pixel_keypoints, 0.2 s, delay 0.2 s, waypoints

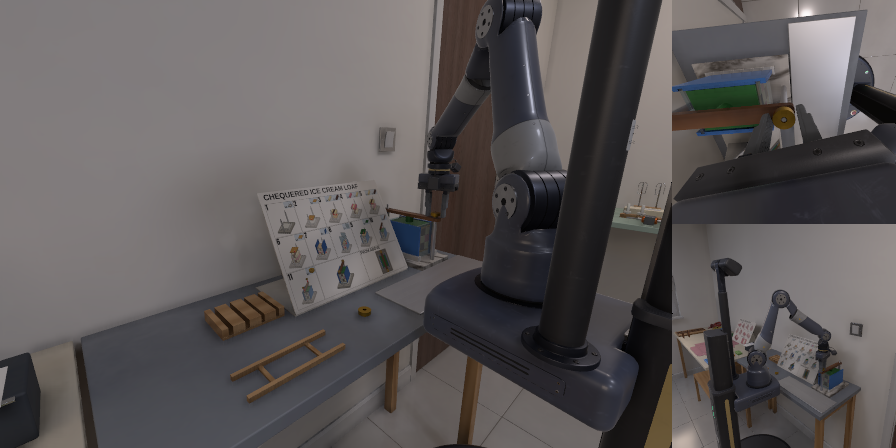R 311 -35 987, 0 97 24, 80 15 -58, 36. Base. Camera 385, 0 -97 -25

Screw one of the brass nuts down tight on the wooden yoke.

R601424499590482474606481525 B500500500
